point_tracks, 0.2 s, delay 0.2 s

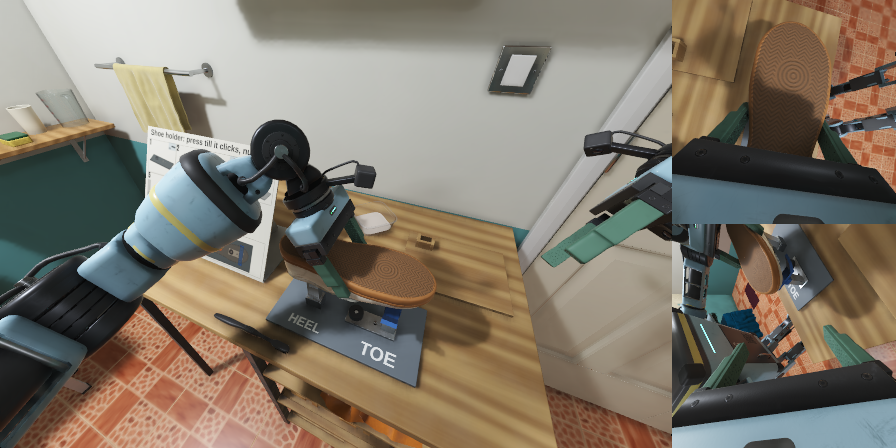R 288 37 296, -69 67 27, 51 19 84, 105. L 27 69 387, 47 79 40, -39 59 -71, 88. Base. Camera 465, 0 -77 -64
0: (668.7, 184.2, 0.264)
1: (585.0, 248.1, 0.244)
2: (552.7, 256.3, 0.349)
10: (314.3, 205.3, 0.340)
11: (338.9, 291.8, 0.349)
12: (361.7, 244.0, 0.426)
base: (0.000, 0.000, 0.000)

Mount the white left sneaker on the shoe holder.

0: (669.0, 184.2, 0.264)
1: (585.2, 248.2, 0.244)
2: (552.8, 256.3, 0.349)
10: (314.7, 210.5, 0.346)
11: (340.1, 292.8, 0.359)
12: (360.5, 249.4, 0.428)
